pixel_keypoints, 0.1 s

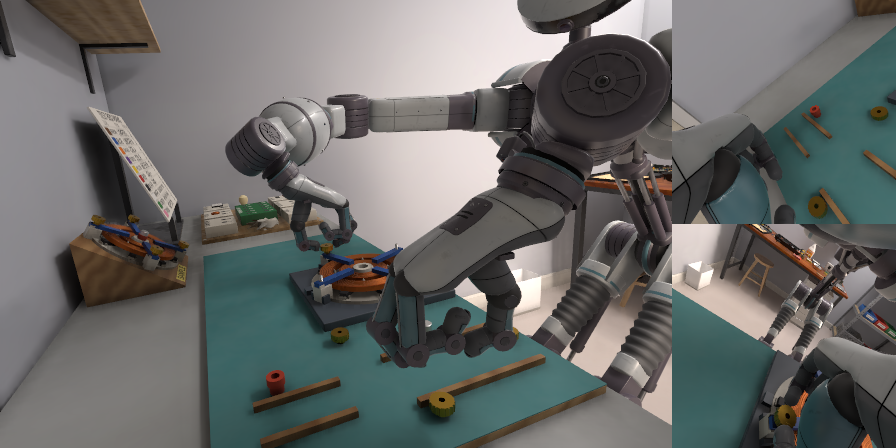R -18 54 778, 10 97 22, 96 -15 23, 13, tips 24 35 133, 26 82 135, 9 54 92. L 106 132 357, 10 96 25, 98 -14 14, 19, tips 24 -31 133, 25 -86 135, 9 -54 93. Base. Camera 313, -9 -97 -25

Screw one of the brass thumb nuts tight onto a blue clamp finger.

R486452498487540495496534508t500499500i500499500m500500500 L607525501630697502588710500t500500501i500500500m500500500 B500500500
